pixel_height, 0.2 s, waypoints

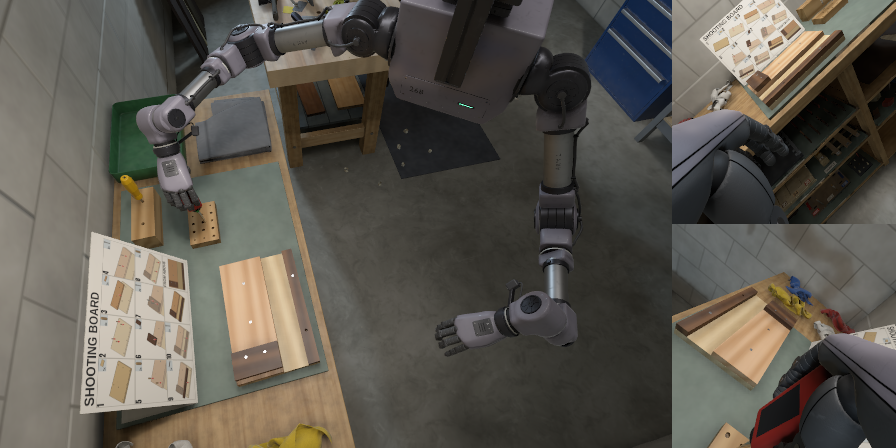R -382 883 585, 2 100 -2, 32 -2 -95, 35, tips 4 20 123, 22 68 125, 5 72 126, -13 74 122, -32 65 110. L 336 948 228, 0 100 0, 100 0 7, 88, tips 15 5 124, 25 -98 126, 5 -98 125, -15 -99 122, -38 -94 107. Base. Camera 1109, 2 87 49, 100 -2 0

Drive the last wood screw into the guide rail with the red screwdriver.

R183185224500490500485t507537488i498482494m500487496r500494499l501500500 L459331161500500500501t501499500i500501500m500500500r500500500l499497499 B500500500
